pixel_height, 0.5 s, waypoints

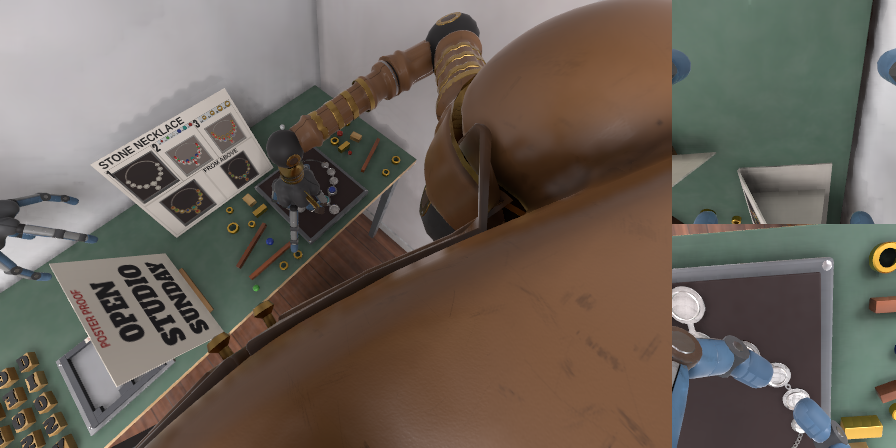R -110 725 373, 0 100 0, -100 0 8, 31, tips 0 -25 163, 146 0 158, 0 25 162, -146 0 157. L -759 643 239, 15 98 14, -99 13 10, 190, tips 0 105 179, 105 0 179, 0 -105 179, -105 0 179. Base. Camera 810, 0 92 40, 100 0 0

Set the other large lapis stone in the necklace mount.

R280222075499437500501t500500500i501500499m500501500r500500500 L057236167500500500499t500500500i500500501m500500501r500500501 B500500500
